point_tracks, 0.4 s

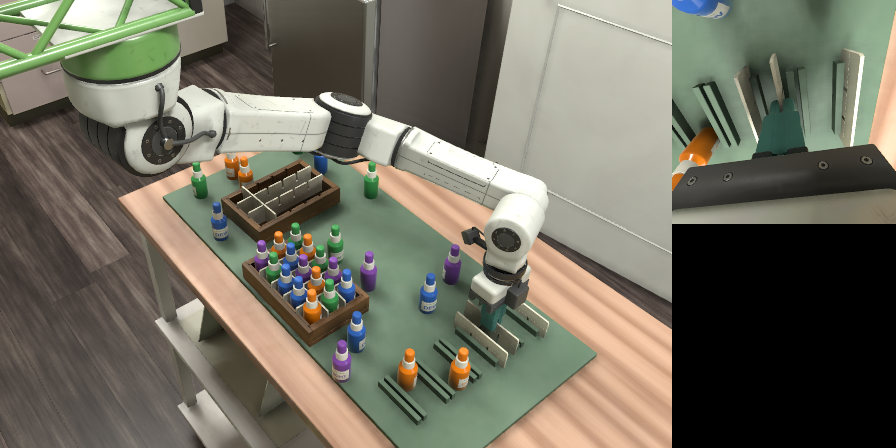R 271 168 1217, 0 74 67, 77 -43 47, 2. Base. Camera 992, 0 -74 -67
0: (501.4, 272.0, 1.136)
1: (485.8, 322.6, 1.212)
2: (494.2, 316.4, 1.222)
base: (0.000, 0.000, 0.000)

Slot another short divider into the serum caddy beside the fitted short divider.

0: (501.2, 247.7, 1.107)
1: (485.6, 300.8, 1.184)
2: (493.5, 295.2, 1.193)
